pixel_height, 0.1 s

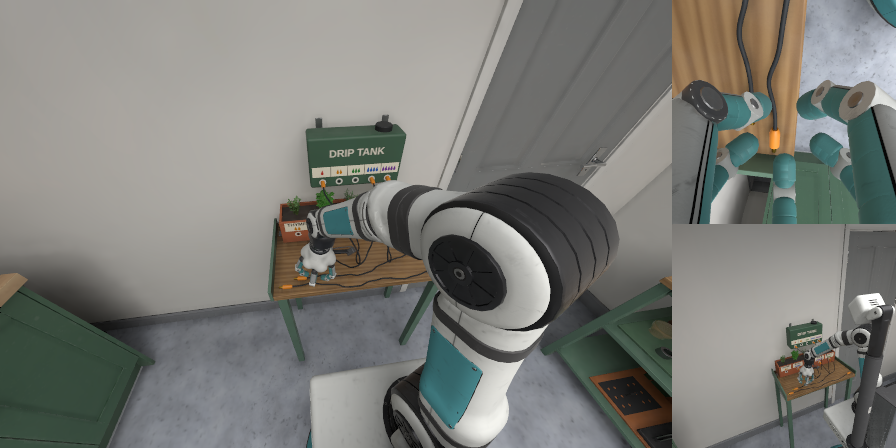R -67 621 429, -15 98 10, -69 -3 -72, 40, tips 0 -28 147, 27 -9 146, 17 23 146, -16 23 146, -27 -9 147. Base. Camera 732, 0 68 73, 100 0 0

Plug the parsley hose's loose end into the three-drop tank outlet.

R305270085491489492499t500500500i500500500m500500500r500500500l500500500 B500500500
